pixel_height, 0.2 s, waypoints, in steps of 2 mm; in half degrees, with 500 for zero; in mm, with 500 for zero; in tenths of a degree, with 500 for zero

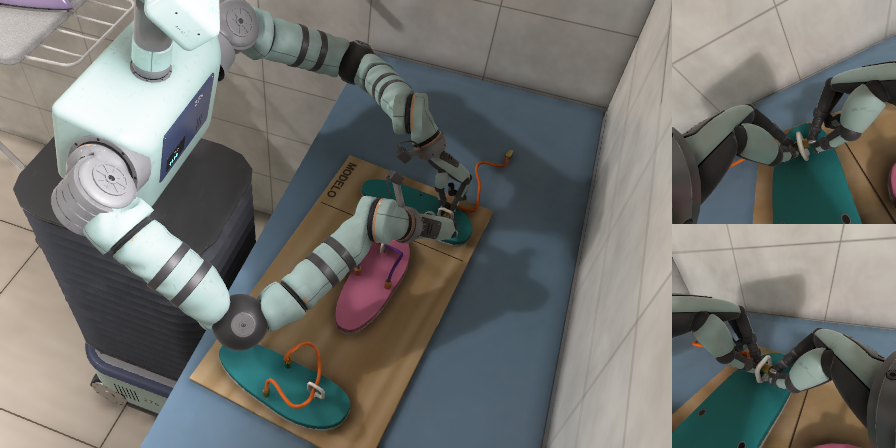R 235 1024 835, 28 69 66, 92 0 -38, 0, tips 13 29 105, 14 44 106, 5 37 62. L 250 1019 871, -3 93 -37, -98 5 21, 0, tips 14 -32 105, 14 -46 106, 5 -37 56. Base. Camera 1874, 2 78 63, 100 -3 0

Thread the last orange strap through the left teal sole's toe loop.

R443222425t501506498i501494498m500500499 L448206427t499488496i502516494m500500498 B500500500
